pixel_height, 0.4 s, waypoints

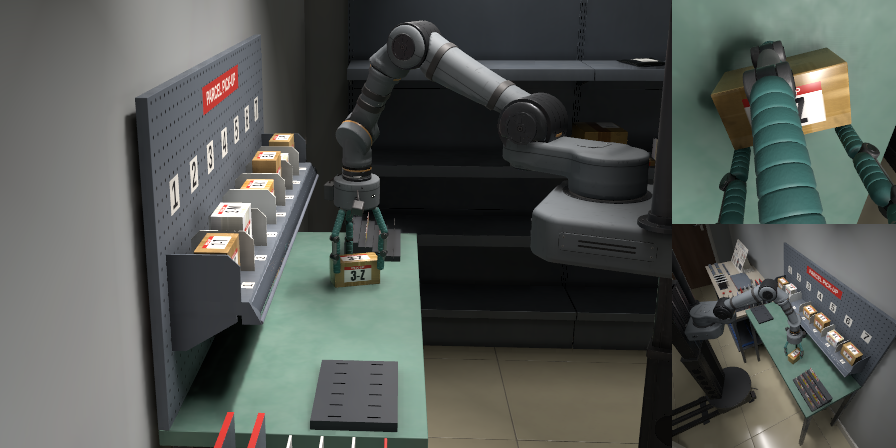R 40 656 1895, -1 100 5, 73 -3 68, 99. Camera 706, 0 29 96, 100 1 0

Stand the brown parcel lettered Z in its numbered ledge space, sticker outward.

R355262050500500500476
